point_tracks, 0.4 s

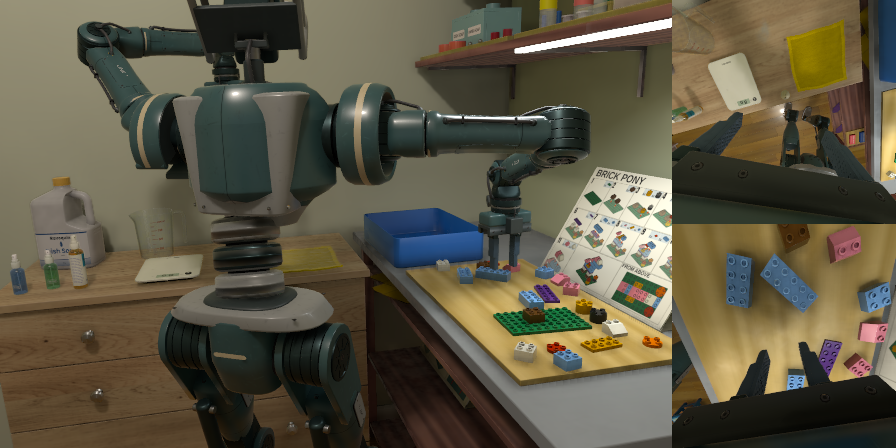R 391 89 1253, 4 98 21, 95 -10 30, 41. L -279 -253 1424, 4 97 23, 95 4 -32, 110. Base. Camera 465, -4 -97 -23
0: (504.2, 210.8, 1.228)
1: (491.3, 262.9, 1.244)
2: (513.8, 259.8, 1.263)
10: (225.6, 80.6, 1.396)
11: (251.6, 126.9, 1.403)
12: (208.1, 127.9, 1.444)
base: (0.000, 0.000, 0.000)

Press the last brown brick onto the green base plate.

0: (491.6, 203.1, 1.325)
1: (480.7, 251.8, 1.339)
2: (500.1, 248.3, 1.363)
10: (225.6, 80.6, 1.397)
11: (251.5, 126.9, 1.403)
12: (208.1, 128.0, 1.445)
